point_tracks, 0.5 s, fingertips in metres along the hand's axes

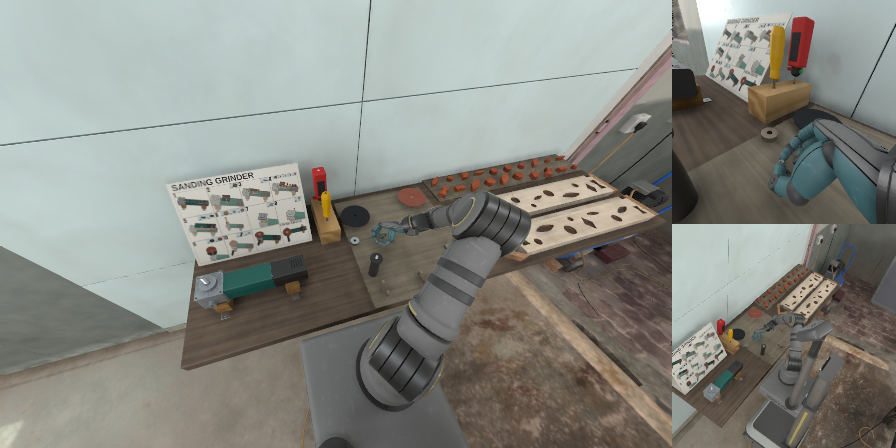R 141 67 785, -48 80 36, -62 -60 50, 0, tips 14 29 90, 16 47 91, 6 36 59. Base. Camera 675, 0 -65 -76
0: (395.2, 214.2, 0.742)
1: (377.4, 243.9, 0.780)
2: (373.3, 240.2, 0.790)
3 thumb: (0.014, 0.029, 0.090)
4 index: (0.016, 0.047, 0.091)
5 middle: (0.006, 0.036, 0.059)
base: (0.000, 0.000, 0.000)

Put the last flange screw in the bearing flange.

0: (404.8, 222.4, 0.752)
1: (377.2, 245.2, 0.771)
2: (374.3, 240.9, 0.783)
3 thumb: (0.014, 0.030, 0.090)
4 index: (0.015, 0.045, 0.091)
5 middle: (0.006, 0.036, 0.060)
